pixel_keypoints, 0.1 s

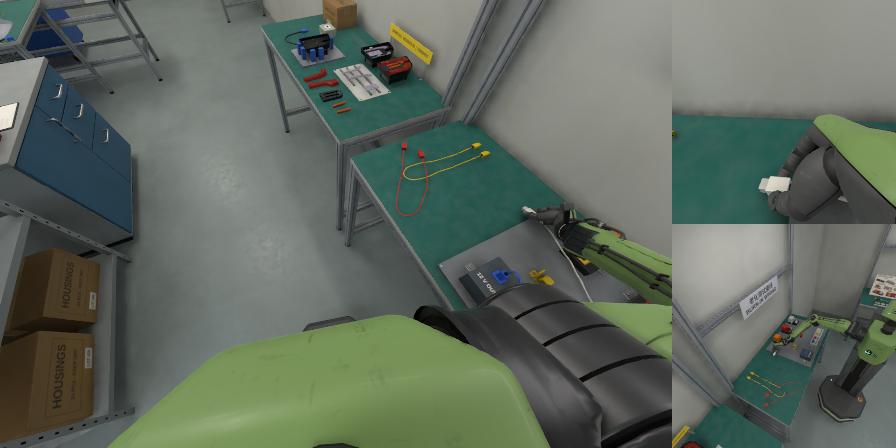R 628 -35 717, -23 -13 96, 93 -34 17, 5, tips 16 32 124, 16 60 126, 6 44 69, -10 40 61. Base. Camera 624, 0 -49 -87

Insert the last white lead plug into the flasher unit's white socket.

R742487498693483499696480497t499508498i501490498m500500497r500500498 B500500500
